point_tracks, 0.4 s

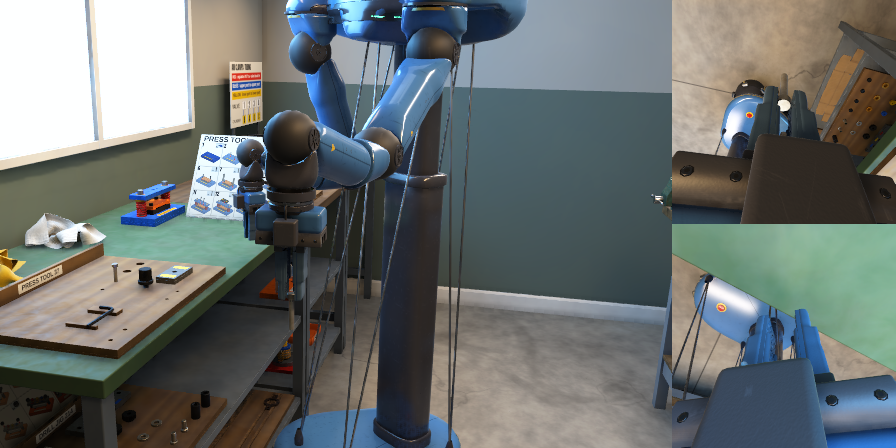R -231 29 1770, -2 97 24, -48 -22 85, 21. L -65 96 950, -1 97 25, -99 -5 15, 12. Base. Camera 1376, 2 -97 -24
0: (250.1, 190.4, 1.741)
1: (253.5, 235.2, 1.752)
2: (247.9, 231.7, 1.787)
10: (290.4, 209.1, 0.920)
11: (279.8, 287.9, 0.953)
12: (301.4, 289.4, 0.948)
base: (0.000, 0.000, 0.000)

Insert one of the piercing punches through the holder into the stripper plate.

0: (250.0, 190.4, 1.741)
1: (253.4, 235.2, 1.752)
2: (247.9, 231.7, 1.787)
10: (290.2, 209.1, 0.920)
11: (283.8, 288.1, 0.952)
12: (297.1, 289.0, 0.949)
base: (-0.004, 0.000, -0.021)
